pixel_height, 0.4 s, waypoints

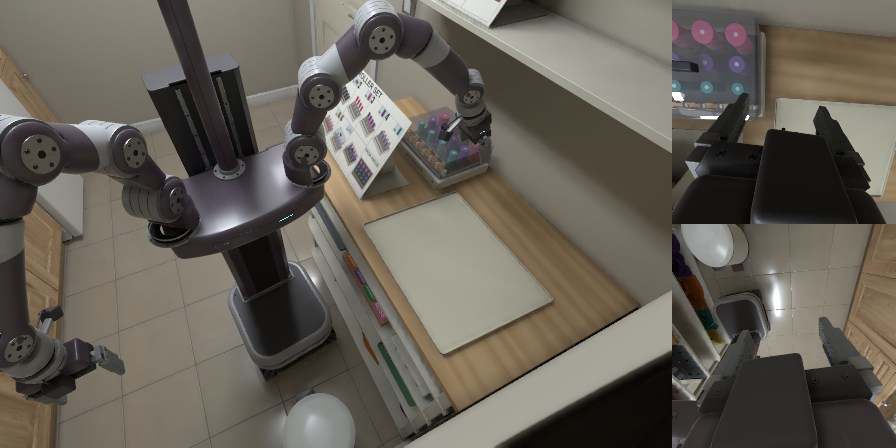R -480 698 159, 0 100 0, -86 0 -51, 94. L 404 631 778, 39 91 13, 31 0 -95, 94. Base. Camera 840, 0 79 62, 100 0 0

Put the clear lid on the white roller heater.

R089380142 L475148208499500501500 B500500500
